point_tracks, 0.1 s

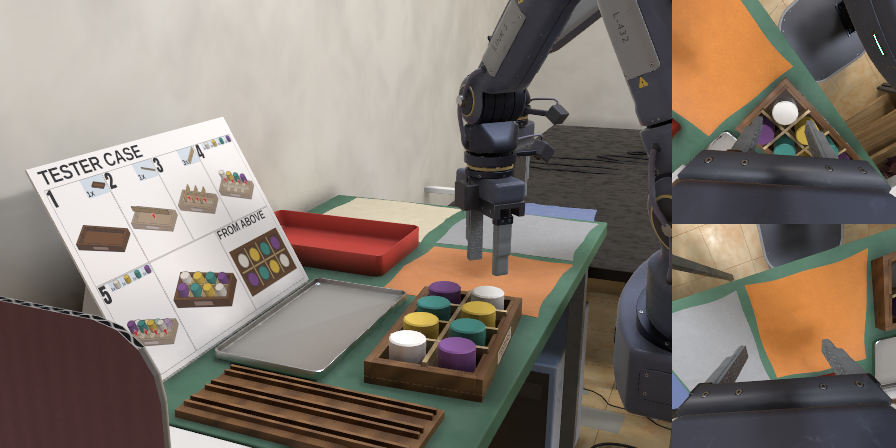R 282 -46 1360, 2 96 28, -60 24 -76, 107. L 211 48 1141, 3 96 28, 33 26 -91, 61. Base. Camera 472, -2 -96 -28
0: (507.0, 123.5, 1.326)
1: (520.5, 187.4, 1.408)
2: (486.8, 203.5, 1.311)
10: (488.5, 173.7, 1.107)
11: (501.0, 266.4, 1.104)
12: (472.3, 249.2, 1.178)
base: (0.000, 0.000, 0.000)

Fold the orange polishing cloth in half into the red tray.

0: (506.5, 124.5, 1.333)
1: (521.7, 189.2, 1.407)
2: (485.0, 202.9, 1.325)
10: (485.6, 170.5, 1.111)
11: (493.6, 263.1, 1.108)
12: (473.9, 246.0, 1.181)
